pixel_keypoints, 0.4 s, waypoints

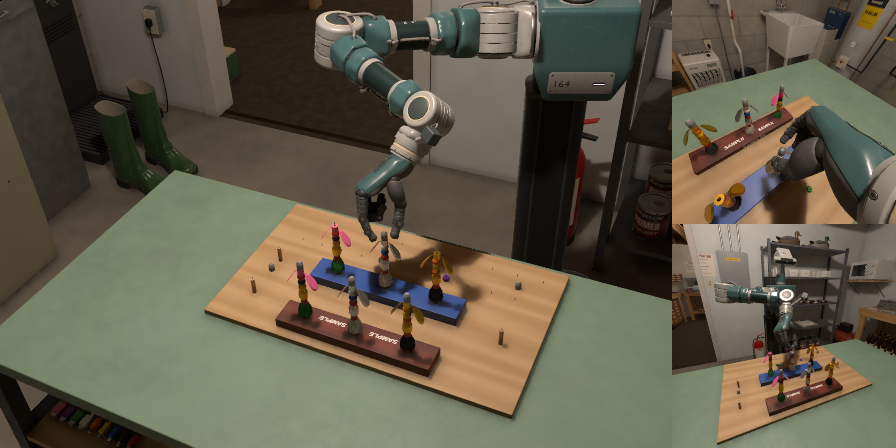R 84 16 1410, 12 97 19, -99 13 -6, 12, tips 15 28 125, 15 66 125, 6 43 75, -10 40 66, -22 40 59. Base. Camera 1054, -6 -78 -62

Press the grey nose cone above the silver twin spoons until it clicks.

R539410503553508503538511503t500503500i500498500m500501499r500500499l500500499 B500500500
